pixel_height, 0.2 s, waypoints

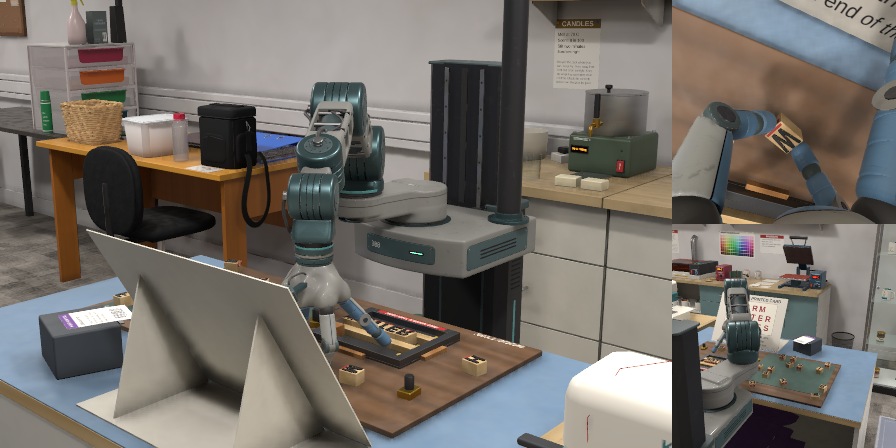R -37 546 1328, 0 100 0, -40 0 92, 29, tips 0 -24 157, 121 0 141, 0 24 157, -121 0 141. Base. Camera 585, 0 24 97, 100 1 0

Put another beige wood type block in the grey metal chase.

R314340069500500500485t500503500i496500503m500497499r505500504 B500500500
